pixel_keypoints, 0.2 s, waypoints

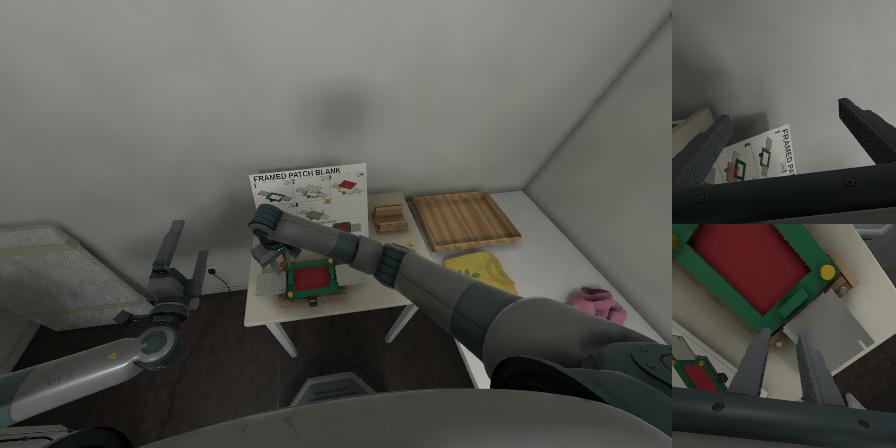R -181 144 777, -4 58 81, -69 57 -44, 32. L -387 46 614, -15 -77 63, 0 -63 -77, 128. Base. Head -8 51. Camera 857, 0 -63 -78

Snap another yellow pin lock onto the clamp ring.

R439530515451550512438560518 L344586500 B500500500
